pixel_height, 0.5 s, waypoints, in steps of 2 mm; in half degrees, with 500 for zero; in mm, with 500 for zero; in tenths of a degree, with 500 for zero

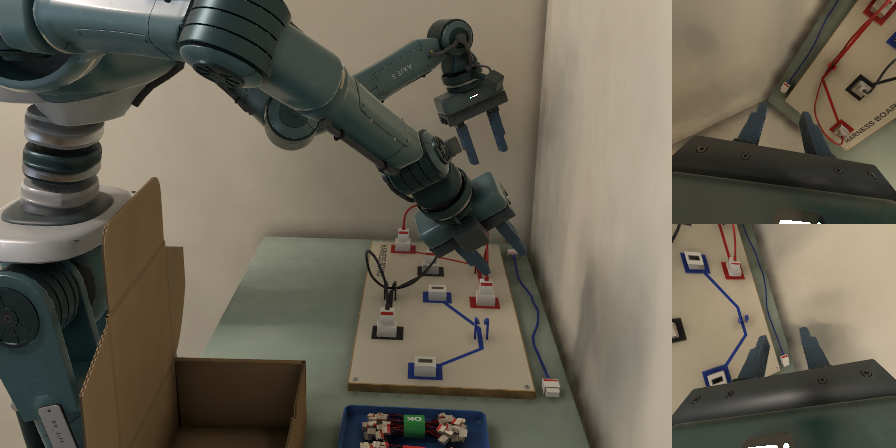R 212 388 1057, 58 70 42, 81 -57 -17, 43. L 262 348 1472, 35 93 4, -90 35 -25, 46. Base. Camera 1335, 0 31 95, 100 0 0

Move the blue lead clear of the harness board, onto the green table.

R501304439495501505500 L486188459501504501500
